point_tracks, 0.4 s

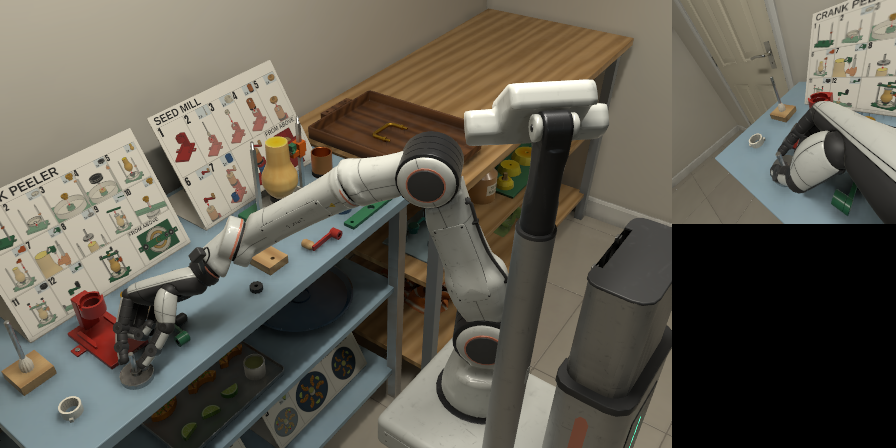R -380 249 1262, -24 95 -19, -94 -18 30, 9, tips 22 43 177, 23 84 179, 9 62 106, -14 57 94, -31 55 85. Base. Camera 985, -4 -80 -59
0: (151.5, 293.3, 1.284)
1: (139.1, 357.1, 1.257)
2: (126.2, 353.5, 1.266)
3: (0.022, 0.043, 0.177)
4: (0.023, 0.084, 0.179)
5: (0.009, 0.062, 0.106)
6: (-0.014, 0.057, 0.094)
7: (-0.031, 0.055, 0.085)
base: (0.000, 0.000, 0.000)

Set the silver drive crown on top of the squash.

0: (151.5, 293.2, 1.284)
1: (137.2, 356.5, 1.259)
2: (128.2, 354.0, 1.265)
3: (0.021, 0.051, 0.177)
4: (0.023, 0.075, 0.179)
7: (-0.030, 0.055, 0.084)
